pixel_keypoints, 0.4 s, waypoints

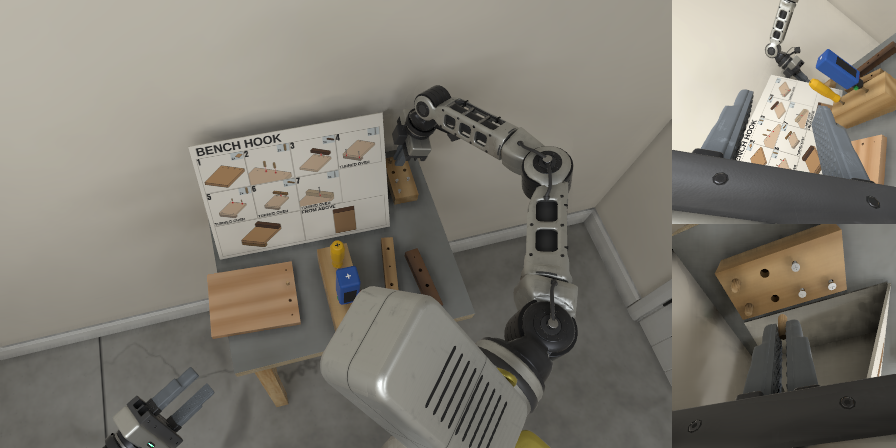R 153 -157 1360, -24 46 86, 14 89 -44, 6. L -223 260 910, 71 -63 31, 24 63 73, 51. Base. Camera 1253, 0 -44 -90

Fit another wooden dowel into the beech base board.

R589382444576420451575430453 L301821500371751500352723500 B500500500
